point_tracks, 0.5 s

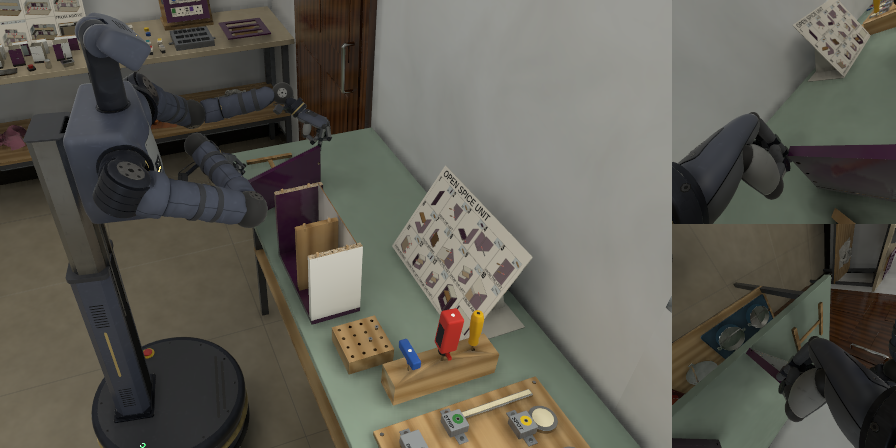R -284 -115 1899, 74 60 29, -21 -20 96, 0, tips 21 44 80, 16 52 126, 6 43 74, -10 40 66, -22 38 60. L -51 -259 2073, 17 89 42, -94 2 34, 0, tips 21 -42 81, 18 -41 122, 6 -43 74, -10 -40 66, -23 -39 60. Base. Camera 2086, 1 -78 -63
0: (213.1, 161.6, 1.864)
1: (244.1, 186.5, 1.890)
2: (243.6, 185.6, 1.909)
3: (0.021, 0.044, 0.080)
4: (0.016, 0.052, 0.126)
5: (0.006, 0.043, 0.074)
6: (-0.010, 0.040, 0.066)
7: (-0.022, 0.038, 0.060)
10: (313.3, 112.8, 2.023)
11: (317.3, 147.1, 2.076)
12: (322.8, 146.7, 2.070)
13: (0.021, -0.042, 0.081)
14: (0.018, -0.041, 0.122)
15: (0.006, -0.043, 0.074)
16: (-0.010, -0.040, 0.066)
17: (-0.023, -0.039, 0.060)
base: (0.000, 0.000, 0.000)

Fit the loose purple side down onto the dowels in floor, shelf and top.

0: (210.3, 151.3, 1.837)
1: (241.8, 176.6, 1.863)
2: (241.4, 175.8, 1.882)
3: (0.021, 0.045, 0.081)
4: (0.014, 0.061, 0.127)
5: (0.006, 0.044, 0.074)
7: (-0.022, 0.038, 0.061)
10: (314.6, 101.8, 2.002)
11: (318.5, 136.7, 2.056)
12: (324.0, 136.3, 2.049)
13: (0.021, -0.044, 0.080)
14: (0.018, -0.043, 0.123)
16: (-0.010, -0.040, 0.067)
